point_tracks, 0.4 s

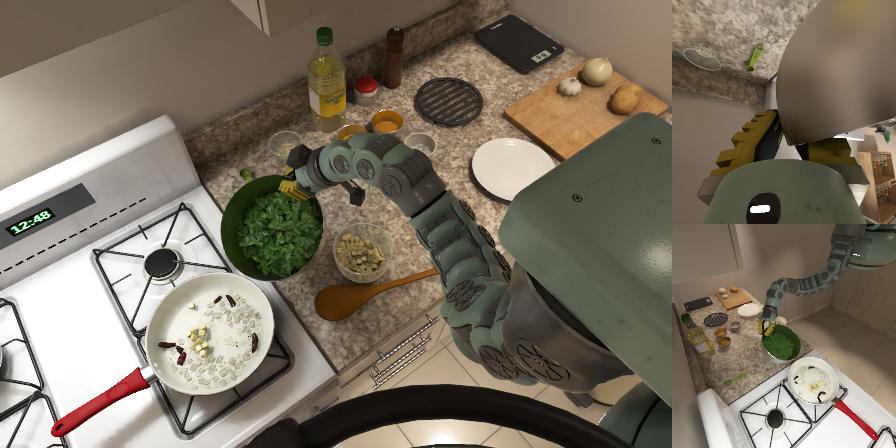R -83 -80 906, -61 16 77, -26 89 -38, 1. Camera 935, -2 -55 -84
0: (329.5, 164.4, 0.814)
1: (292.3, 175.5, 0.911)
2: (289.0, 185.3, 0.902)

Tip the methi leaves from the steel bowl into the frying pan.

0: (323.4, 162.4, 0.810)
1: (286.3, 174.8, 0.906)
2: (283.5, 184.2, 0.899)
